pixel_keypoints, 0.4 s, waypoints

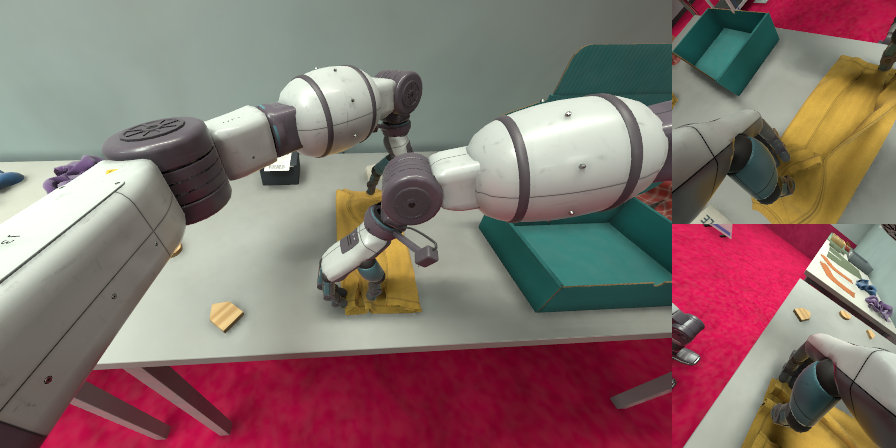R 40 142 525, 21 73 66, -98 16 13, 37, tips 21 29 153, 30 87 154, 6 87 154. L 117 -78 705, -42 53 73, -82 -57 -6, 26, tips 21 -35 154, 30 -81 155, 6 -81 155. Base. Head -5 42. Camera 490, 0 -74 -67

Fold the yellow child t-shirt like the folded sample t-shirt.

R524546503548601502517607503t500500500i500500500m500500500 L558395493530444498548457487t500500500i500500500 B500500500 E500499
